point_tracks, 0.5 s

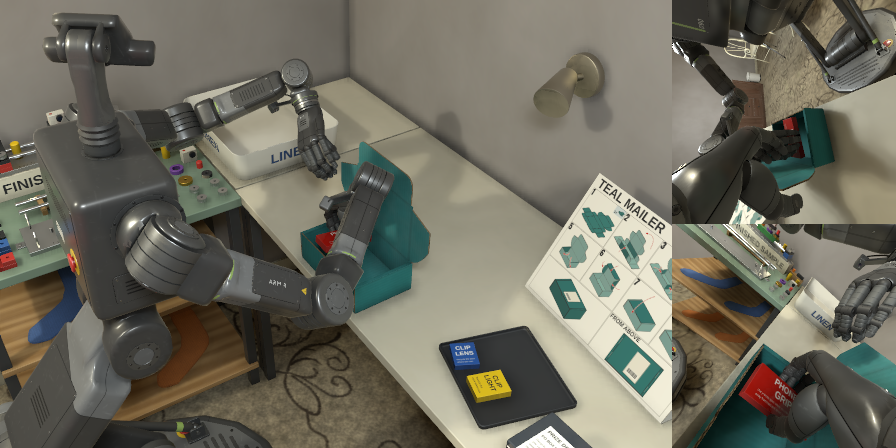R 12 24 1724, 2 80 60, -52 -50 69, 47, tips 16 14 124, 21 76 126, 4 76 125, -13 75 122, -27 72 109. L -14 -140 1780, 62 69 38, 32 -66 68, 58, tips 15 -10 124, 21 -84 125, 4 -84 125, -13 -84 122, -27 -86 110. Base. Camera 1894, -2 -80 -60
0: (339.3, 190.2, 1.653)
1: (348.1, 241.0, 1.701)
2: (332.8, 226.2, 1.748)
3: (0.016, 0.014, 0.124)
4: (0.021, 0.076, 0.126)
5: (0.004, 0.076, 0.125)
6: (-0.013, 0.075, 0.122)
7: (-0.027, 0.072, 0.109)
10: (296.7, 126.7, 1.734)
11: (334.4, 154.0, 1.806)
12: (323.7, 174.1, 1.753)
13: (0.015, -0.010, 0.124)
14: (0.021, -0.084, 0.125)
15: (0.004, -0.084, 0.125)
16: (-0.013, -0.084, 0.122)
17: (-0.027, -0.086, 0.110)
base: (0.000, 0.000, 0.000)

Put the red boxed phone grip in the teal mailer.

0: (339.7, 215.1, 1.694)
1: (346.6, 262.2, 1.748)
2: (334.9, 250.4, 1.784)
3: (0.016, 0.029, 0.122)
4: (0.021, 0.066, 0.124)
5: (0.005, 0.071, 0.124)
6: (-0.013, 0.073, 0.122)
10: (296.8, 126.7, 1.734)
11: (334.5, 154.0, 1.806)
12: (323.8, 174.2, 1.753)
14: (0.021, -0.083, 0.125)
